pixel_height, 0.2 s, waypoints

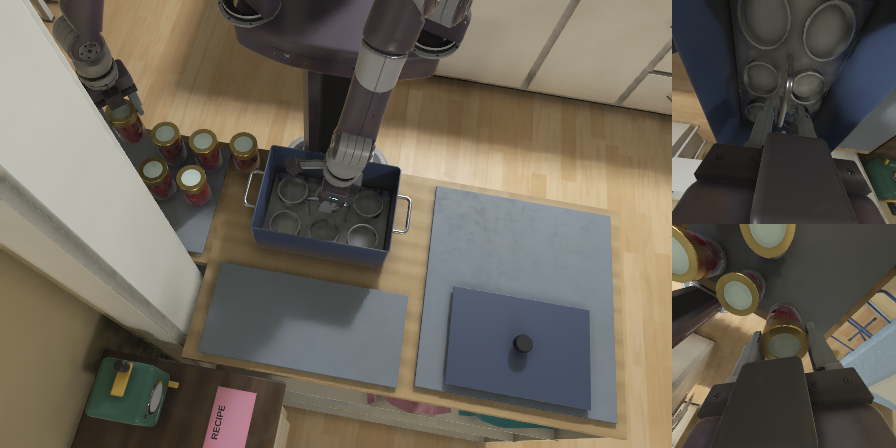R -401 939 635, 0 100 0, -83 0 -56, 59. L 25 979 471, -16 99 3, -17 0 -99, 30. Base. Camera 1080, 4 92 39, 100 -4 0

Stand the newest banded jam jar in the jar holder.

R110095204500500500491 L335192138500505499505 B500500500
